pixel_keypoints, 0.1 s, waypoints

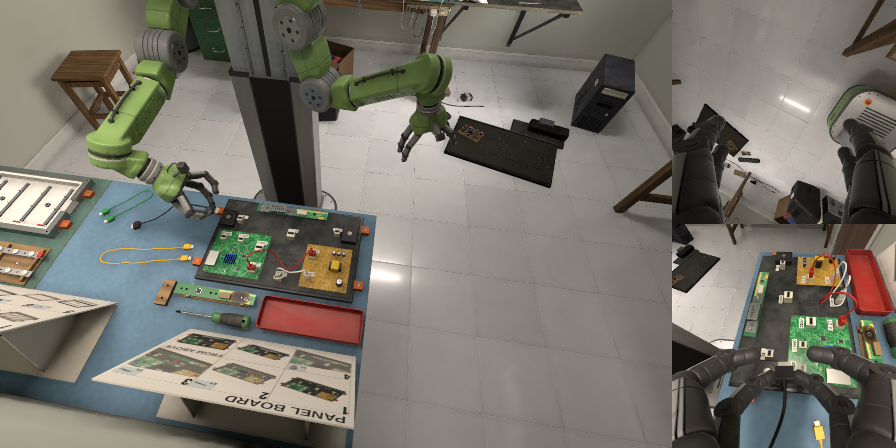R -332 -51 851, 65 44 62, -5 83 -55, 44, tips 18 -30 130, 18 30 131, -18 17 145, -18 -17 145. L 267 -231 934, 22 42 88, -95 30 9, 126, tips 18 74 147, 18 -74 147, -18 -74 147, -18 74 147. Base. Camera 825, 1 -55 -83

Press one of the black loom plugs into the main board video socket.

R334435500379458497374483502i500499499m500482493r500518493 L592339501566393501614371501 B518573500
